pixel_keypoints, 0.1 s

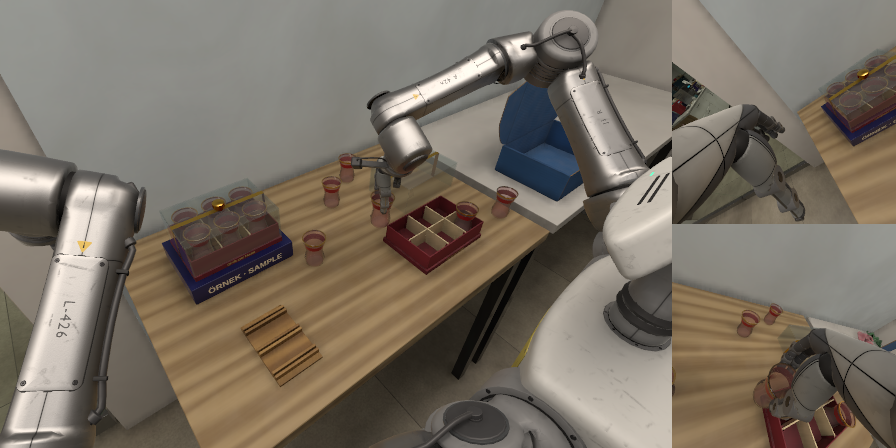R 110 -58 890, -3 75 66, 6 -66 75, 44, tips 13 19 134, 26 79 135, 7 79 135, -11 46 60. L -364 63 564, -2 75 66, 66 50 -56, 104, tips 9 10 133, 25 -112 135, 6 -113 135, -11 -113 131. Base. Camera 700, 2 -75 -66

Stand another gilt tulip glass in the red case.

R575387492568464499565445487t501513498i499494498m500494498r500499501 L221467501271598501247529501 B500500500
